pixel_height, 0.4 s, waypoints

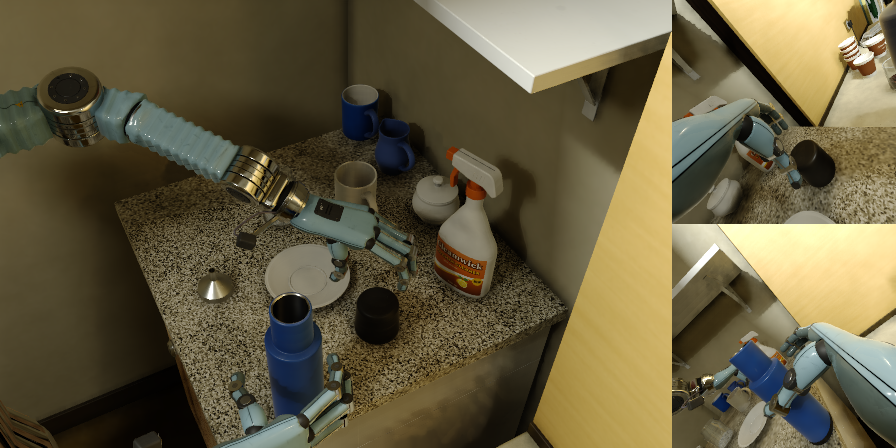R -73 773 506, -12 17 98, 99 -5 13, 105, tips 16 28 127, 25 150 128, 6 150 127, -11 151 122, -27 152 106. L 40 842 730, 13 99 -3, -96 14 23, 92, tips 16 -35 127, 25 -143 127, 6 -143 127, -11 -144 122, -28 -147 106. Camera 956, -1 70 71, 100 1 0

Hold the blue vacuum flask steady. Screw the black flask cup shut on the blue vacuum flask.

R285371175500500500501t500500500i500499500m500500500r500498500l499500500 L368282101500500502499t500499500i500502501m500500500r500503500l500503500
